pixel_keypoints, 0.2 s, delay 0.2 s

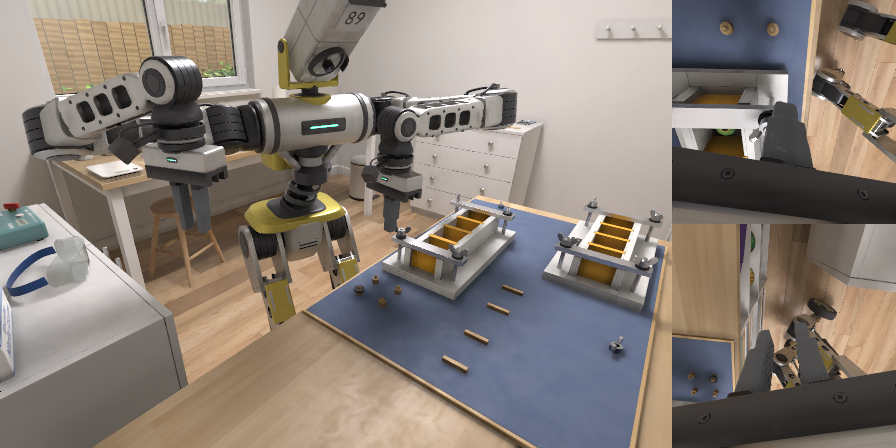R -220 -2 592, -1 91 43, -93 -16 32, 22. L 114 3 794, -1 91 42, -60 -34 72, 0. Base. Camera 452, 1 -91 -42

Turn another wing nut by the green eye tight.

R347383500 L568411537560489534567493536 B500500500
